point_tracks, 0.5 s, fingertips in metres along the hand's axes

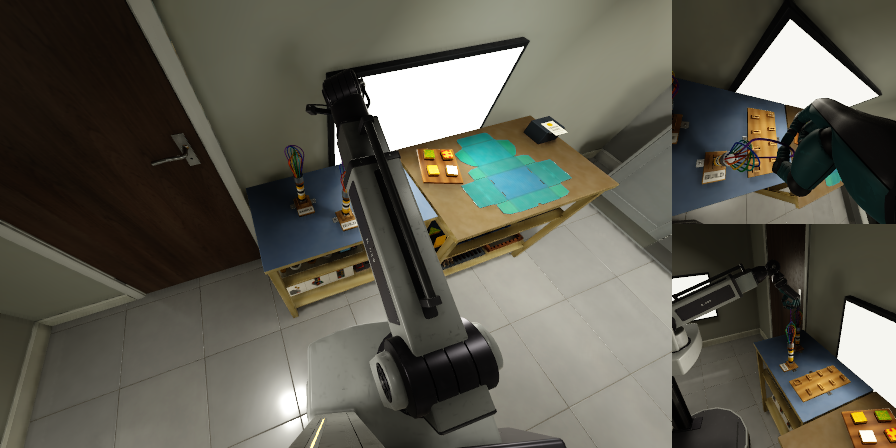R 48 -239 766, 8 65 76, 29 -74 60, 0, tips 18 39 104, 20 52 103, 7 34 79, -8 30 71, -17 31 64. Base. Camera 892, 0 -55 -84
0: (349.4, 103.4, 0.675)
1: (350.2, 145.3, 0.760)
2: (351.9, 141.6, 0.772)
3 thumb: (0.018, 0.039, 0.104)
4 index: (0.020, 0.052, 0.103)
5 middle: (0.007, 0.034, 0.079)
6 ring: (-0.008, 0.030, 0.071)
7 little: (-0.017, 0.031, 0.064)
base: (0.000, 0.000, 0.000)

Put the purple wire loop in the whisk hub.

0: (348.3, 119.9, 0.716)
1: (349.6, 157.9, 0.801)
2: (351.0, 154.1, 0.813)
3 thumb: (0.018, 0.040, 0.103)
4 index: (0.020, 0.051, 0.102)
6 ring: (-0.008, 0.030, 0.070)
7 little: (-0.017, 0.031, 0.065)
